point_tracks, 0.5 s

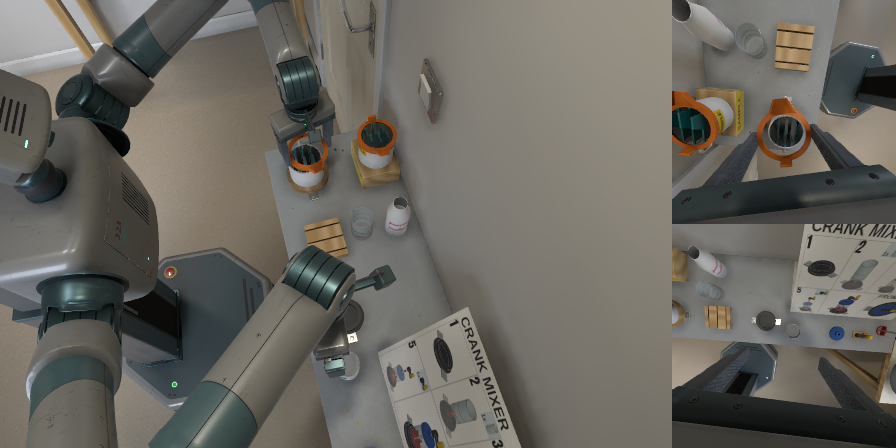R -12 175 761, 3 41 91, 18 89 -41, 128. L -67 -174 1074, 1 34 94, -88 45 -16, 95. Camera 1062, -3 -42 -91
0: (324.0, 311.0, 0.652)
1: (320.4, 286.0, 0.792)
2: (336.0, 373.8, 0.731)
10: (302.7, 121.4, 0.961)
11: (284.6, 159.7, 1.066)
12: (327.8, 138.8, 1.083)

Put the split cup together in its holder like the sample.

0: (324.3, 311.2, 0.652)
1: (320.7, 286.2, 0.792)
2: (336.2, 374.1, 0.731)
10: (298.7, 121.8, 0.996)
11: (281.7, 154.7, 1.103)
12: (322.5, 141.7, 1.115)
